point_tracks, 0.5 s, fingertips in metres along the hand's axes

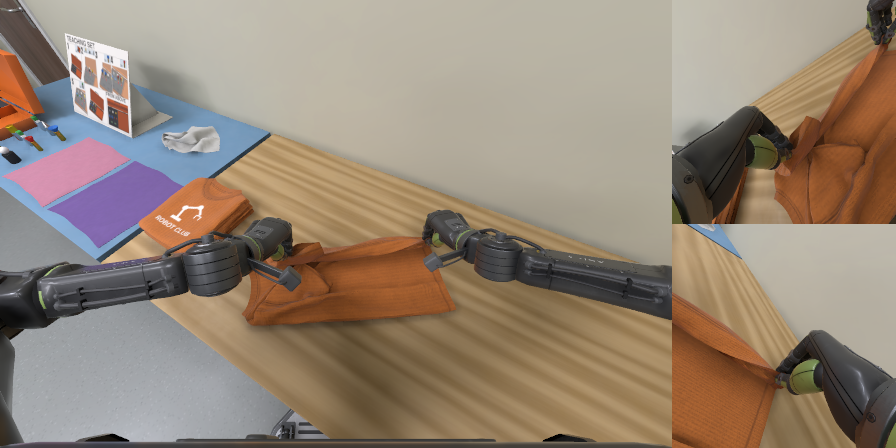R 229 35 666, -5 36 93, -20 -92 34, 0, tips 13 38 125, 17 50 125, 4 48 126, -13 47 122, -28 49 109. L -107 62 575, 8 46 88, -29 86 -42, 0, tips 11 -41 125, 19 -49 125, 4 -52 128, -13 -47 121, -28 -49 109. Base. Head 0 50. Camera 591, 0 -64 -77
0: (447.3, 219.2, 0.554)
1: (427.3, 240.7, 0.663)
2: (424.8, 233.3, 0.670)
3 thumb: (0.013, 0.038, 0.125)
4 index: (0.017, 0.050, 0.125)
5 middle: (0.004, 0.048, 0.126)
6 ring: (-0.013, 0.047, 0.122)
7 little: (-0.028, 0.049, 0.109)
10: (269.1, 226.9, 0.469)
11: (283.9, 255.7, 0.571)
12: (287.2, 247.4, 0.579)
13 thumb: (0.011, -0.041, 0.125)
14 index: (0.019, -0.049, 0.125)
15 middle: (0.004, -0.052, 0.128)
16 ring: (-0.013, -0.047, 0.121)
17 little: (-0.028, -0.049, 0.109)
base: (0.000, 0.000, 0.000)
head: (0.000, 0.873)

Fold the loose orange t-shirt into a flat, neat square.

0: (448.8, 235.1, 0.555)
1: (427.2, 250.5, 0.667)
2: (424.9, 242.7, 0.673)
3 thumb: (0.017, 0.063, 0.115)
4 index: (0.019, 0.036, 0.119)
5 middle: (0.005, 0.041, 0.122)
7 little: (-0.028, 0.050, 0.109)
10: (272.7, 262.2, 0.480)
11: (286.6, 282.7, 0.584)
12: (289.6, 274.1, 0.592)
13 thumb: (0.017, -0.063, 0.116)
14 index: (0.020, -0.036, 0.119)
15 middle: (0.005, -0.042, 0.123)
head: (0.002, 0.873)
